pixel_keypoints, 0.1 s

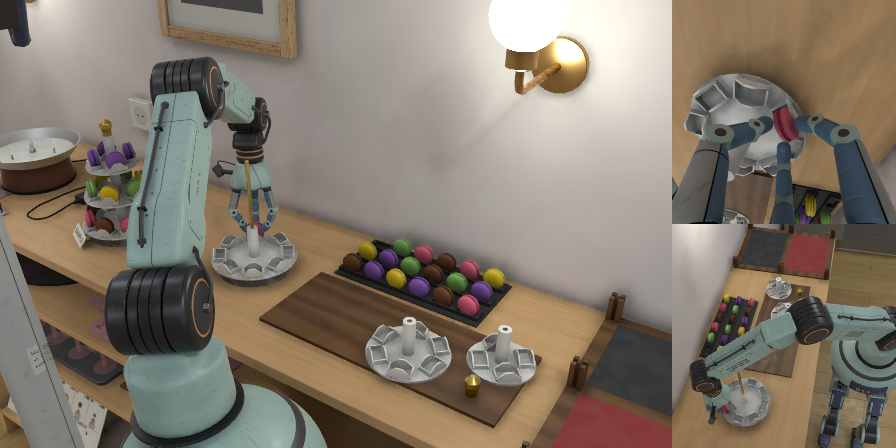R -184 -1 1547, 2 93 38, 83 -22 51, 30, tips 0 -23 147, 20 11 147, -20 12 147. Base. Camera 1656, -1 -88 -48

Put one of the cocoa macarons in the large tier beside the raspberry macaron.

R415417497408497496429488498t500500500i500500500m500500500
